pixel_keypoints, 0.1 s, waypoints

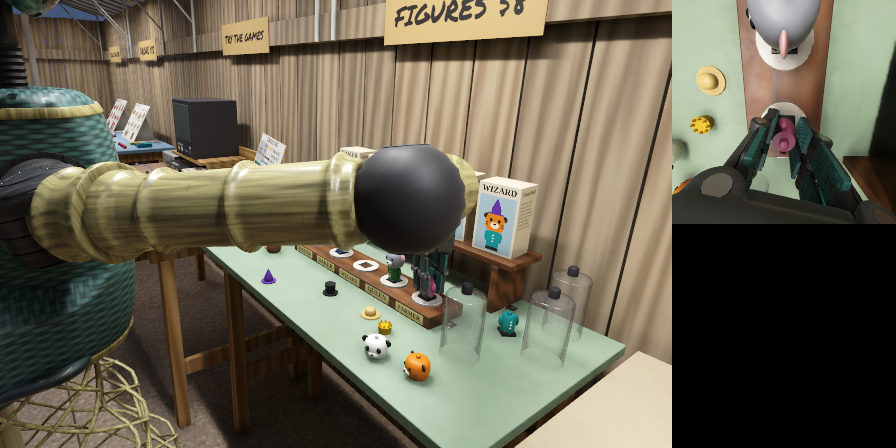R 206 132 983, -2 95 31, 94 -9 33, 25. Base. Camera 505, 2 -95 -32

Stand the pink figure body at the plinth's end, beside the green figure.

R595513500584590502598587500 B500500500
